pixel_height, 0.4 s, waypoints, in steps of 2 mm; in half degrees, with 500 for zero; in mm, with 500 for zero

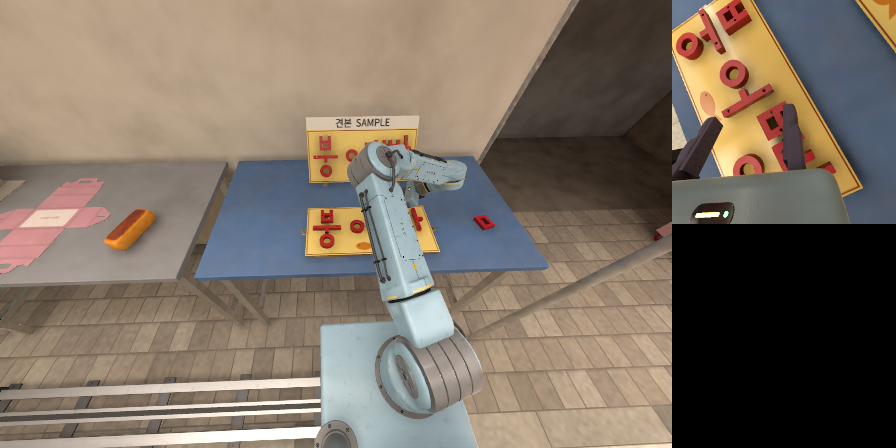R 221 586 603, -71 67 23, 30 0 95, 72. Camera 1515, 0 78 62, 100 0 0

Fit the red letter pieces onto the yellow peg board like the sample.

R391191482501527501500
